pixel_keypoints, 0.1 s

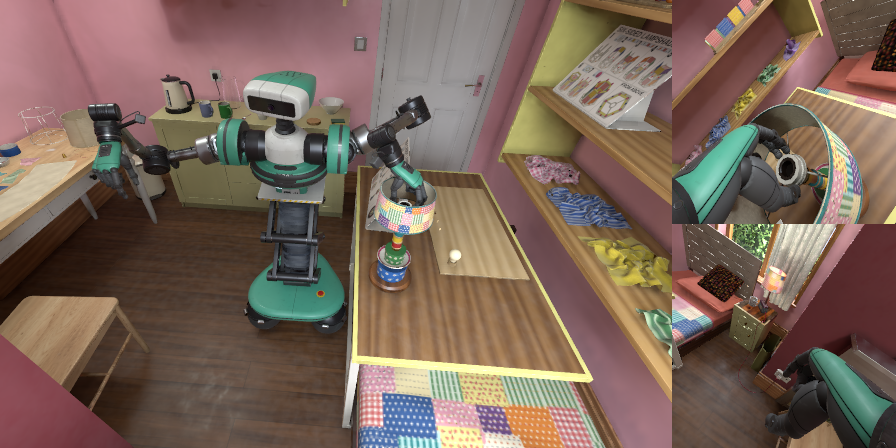R -622 -109 962, 13 76 63, 4 63 -77, 39, tips 15 10 125, 15 83 126, 6 44 74, -10 40 66, -21 39 59. L 214 -62 989, -2 76 65, -92 -27 28, 46, tips 15 -16 125, 23 -77 126, 6 -77 126, -10 -42 63, -21 -39 57. Base. Camera 1705, 3 -77 -64

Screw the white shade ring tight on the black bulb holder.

R272391500300436504289454496t500500500i500501500m500500500r500500500l501500500 L574419499555470487579469511t500500500i500500500m500501500r500500501l500500501 B500500500
